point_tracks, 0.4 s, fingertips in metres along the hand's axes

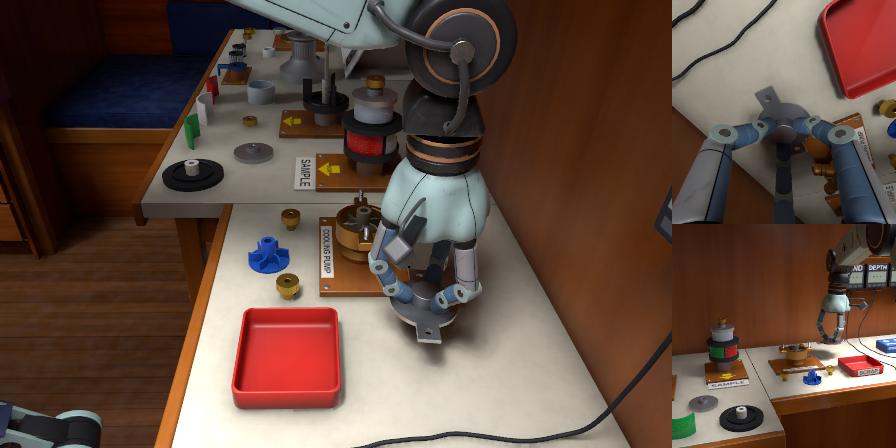R 90 66 506, 2 80 60, -54 -49 68, 23, tips 0 -19 146, 16 10 146, -18 10 147. Camera 410, 2 -83 -56
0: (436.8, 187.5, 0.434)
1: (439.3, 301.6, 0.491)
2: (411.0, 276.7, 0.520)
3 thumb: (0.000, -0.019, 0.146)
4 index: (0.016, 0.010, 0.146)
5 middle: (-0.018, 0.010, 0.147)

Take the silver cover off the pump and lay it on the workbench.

0: (433.9, 239.4, 0.453)
1: (433.0, 338.5, 0.515)
2: (414.5, 321.7, 0.534)
3 thumb: (0.000, -0.003, 0.139)
4 index: (-0.003, -0.002, 0.134)
5 middle: (0.003, -0.002, 0.135)
